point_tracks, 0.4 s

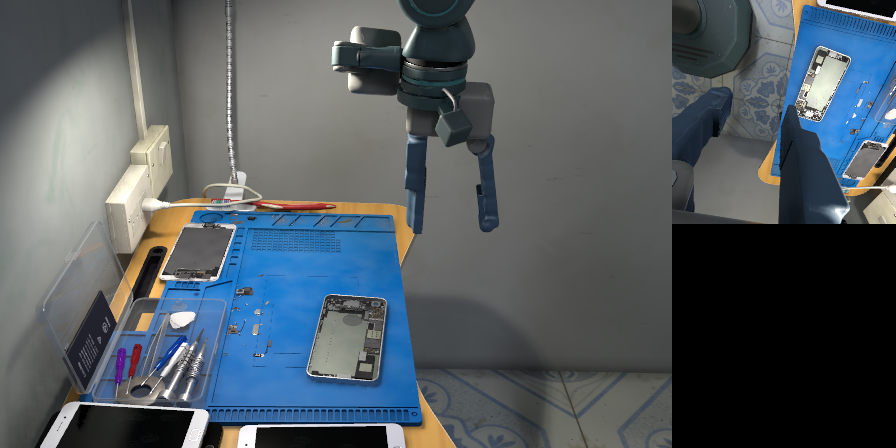R 94 -7 804, -1 88 47, -99 -6 9, 59. Camera 527, 1 -88 -47
0: (430.0, 111.4, 0.747)
1: (459.1, 219.2, 0.800)
2: (385.4, 214.8, 0.808)

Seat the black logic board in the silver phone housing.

done
